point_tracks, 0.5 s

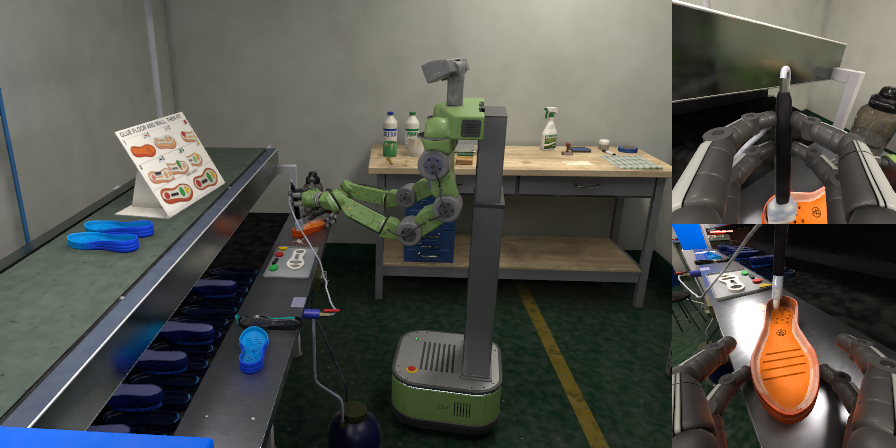R -84 -14 2580, -55 58 -60, -81 -19 56, 103, tips 18 -57 146, 18 62 147, -18 45 147, -18 -45 147. L -170 -118 2422, -68 -12 73, 72 -30 62, 9, tips 18 12 145, 18 -13 146, -18 -14 146, -18 13 146. Base. Camera 869, -1 -94 -33
0: (331.0, 204.6, 2.652)
1: (327.2, 222.4, 2.546)
2: (305.3, 217.3, 2.615)
3: (0.018, -0.057, 0.146)
4: (0.018, 0.062, 0.147)
5: (-0.018, 0.045, 0.147)
6: (-0.018, -0.045, 0.147)
10: (312.9, 197.4, 2.335)
11: (296.9, 193.8, 2.431)
12: (291.5, 195.7, 2.413)
13: (0.018, 0.012, 0.145)
14: (0.018, -0.013, 0.146)
15: (-0.018, -0.014, 0.146)
16: (-0.018, 0.013, 0.146)
base: (0.000, 0.000, 0.000)

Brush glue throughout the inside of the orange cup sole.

0: (331.0, 204.6, 2.652)
1: (327.2, 222.4, 2.546)
2: (305.2, 217.3, 2.615)
5: (-0.018, 0.043, 0.147)
6: (-0.018, -0.043, 0.147)
10: (315.1, 197.3, 2.334)
11: (298.3, 194.1, 2.428)
12: (294.7, 195.5, 2.416)
13: (0.018, -0.010, 0.133)
14: (0.018, 0.021, 0.125)
15: (-0.018, 0.019, 0.127)
16: (-0.018, -0.019, 0.127)
